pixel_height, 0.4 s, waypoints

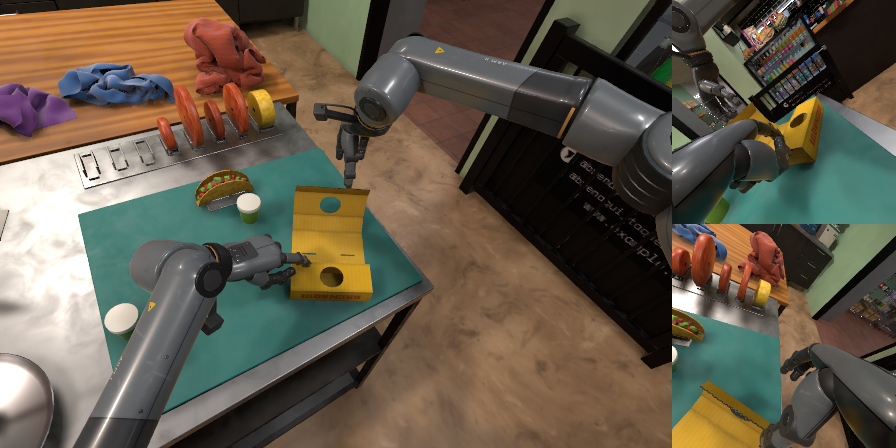R 87 484 534, 0 98 -17, -3 17 98, 78, tips 17 0 123, 28 94 125, 6 94 125, -17 94 121. L -33 599 338, 24 95 18, -76 30 -58, 0, tips 35 -77 95, 30 -110 120, 6 -40 65, -13 -37 60. Base. Camera 636, 11 78 62, 99 -13 0

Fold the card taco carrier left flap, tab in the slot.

R342176115491499499501t500500500i500500500m500500500r500500500 L273281026497500504500t500500500i499514503m500500501r500500500 B500500500
